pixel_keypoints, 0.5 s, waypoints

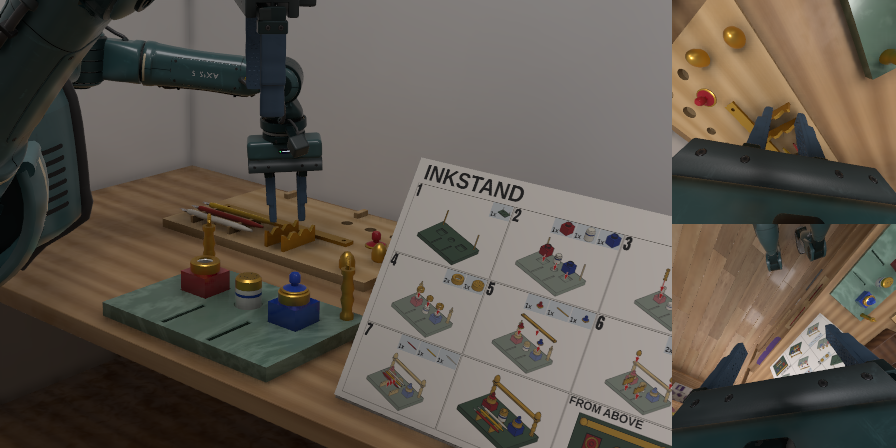R -66 -125 1034, -3 95 32, -17 -32 93, 110. L -75 -18 1724, 2 93 37, -100 5 -6, 32. Base. Camera 613, 3 -95 -32

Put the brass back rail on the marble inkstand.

R429119500436320500420277500 L448362561436473549460463565 B500501500
